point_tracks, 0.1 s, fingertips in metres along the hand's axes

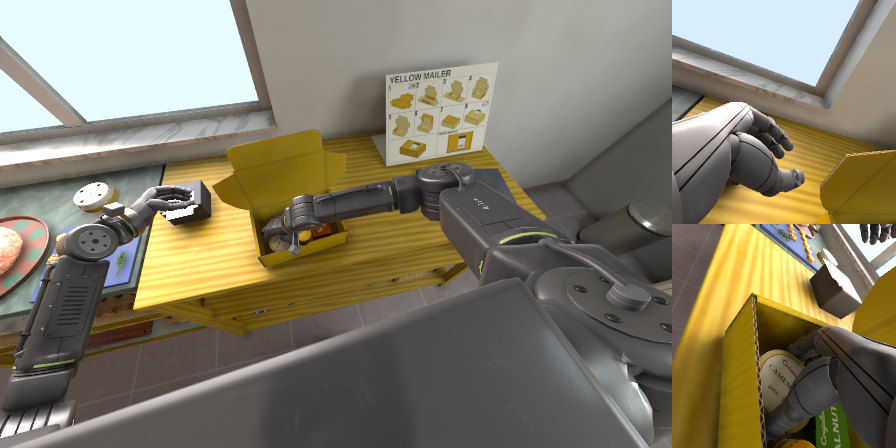R -163 56 672, 0 53 85, -96 -24 15, 78, tips 12 -8 104, 17 83 106, 3 81 106, -11 78 102, -23 77 91. L -373 -66 564, 75 -14 65, 52 72 -45, 22, tips 13 -22 105, 18 -57 105, 3 -57 105, -11 -57 102, -23 -59 92. Base. Head -17 58. Camera 633, 0 -53 -85
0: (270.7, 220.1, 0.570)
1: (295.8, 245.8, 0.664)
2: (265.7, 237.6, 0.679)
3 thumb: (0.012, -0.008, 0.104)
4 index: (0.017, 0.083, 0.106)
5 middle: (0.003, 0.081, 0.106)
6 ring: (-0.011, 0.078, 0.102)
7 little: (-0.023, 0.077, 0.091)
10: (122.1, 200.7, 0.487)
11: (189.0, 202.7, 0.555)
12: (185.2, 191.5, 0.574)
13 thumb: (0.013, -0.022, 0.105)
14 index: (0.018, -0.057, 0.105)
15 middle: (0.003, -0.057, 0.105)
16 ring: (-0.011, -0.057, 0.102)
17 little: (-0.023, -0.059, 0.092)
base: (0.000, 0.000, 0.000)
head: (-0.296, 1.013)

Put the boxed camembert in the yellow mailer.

0: (271.6, 222.4, 0.578)
1: (293.9, 246.7, 0.674)
2: (268.7, 239.8, 0.686)
3 thumb: (0.011, 0.004, 0.107)
4 index: (0.017, 0.078, 0.107)
5 middle: (0.004, 0.072, 0.105)
6 ring: (-0.010, 0.077, 0.102)
10: (122.0, 200.7, 0.487)
11: (188.9, 202.8, 0.555)
12: (185.1, 191.5, 0.574)
16 ring: (-0.011, -0.057, 0.103)
head: (-0.298, 1.011)
